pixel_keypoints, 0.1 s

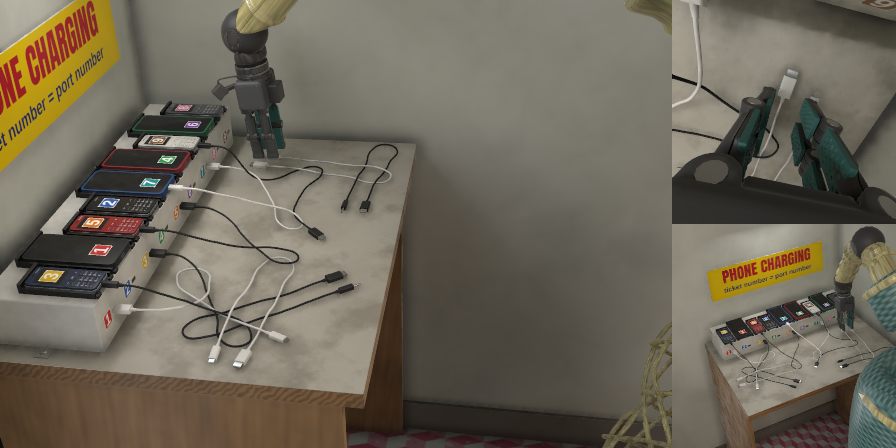R -134 -156 1706, 15 85 50, 26 -52 81, 30. Base. Camera 802, -4 -85 -52

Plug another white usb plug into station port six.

R421301502428394502436377502 B500500500
